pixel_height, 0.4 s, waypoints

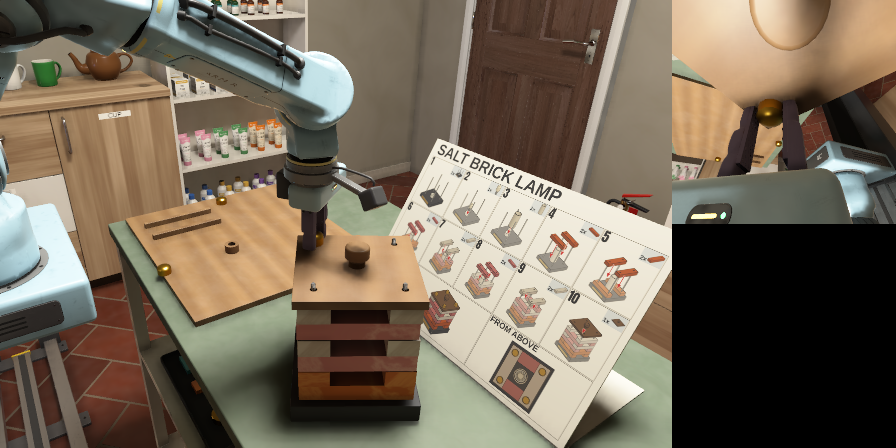R -28 338 610, -1 100 0, -35 -1 -94, 25. Base. Camera 544, 1 46 89, 100 -2 0

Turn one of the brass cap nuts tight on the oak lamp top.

R305235207499596499475 B500500500
